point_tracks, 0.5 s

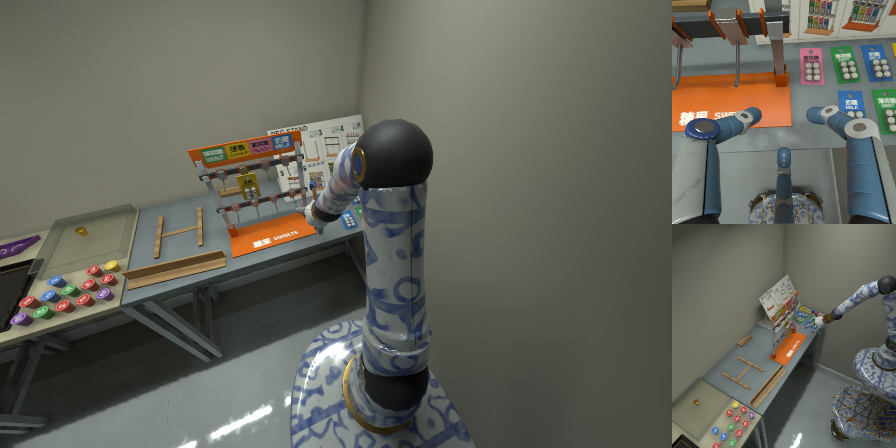R -76 -26 854, -23 6 97, 94 29 20, 59, tips 0 -37 146, 33 19 147, -33 19 146. Base. Head -22 48. Camera 739, 0 -67 -74
0: (318.9, 212.2, 0.737)
1: (302.6, 212.3, 0.846)
2: (324.0, 218.9, 0.862)
3: (0.000, -0.037, 0.146)
4: (0.033, 0.019, 0.147)
5: (-0.033, 0.019, 0.146)
base: (0.000, 0.000, 0.000)
head: (-0.384, 0.839)

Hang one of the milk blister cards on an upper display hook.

0: (340.4, 198.9, 0.803)
1: (326.1, 212.3, 0.911)
2: (346.4, 217.5, 0.912)
4: (0.032, 0.019, 0.147)
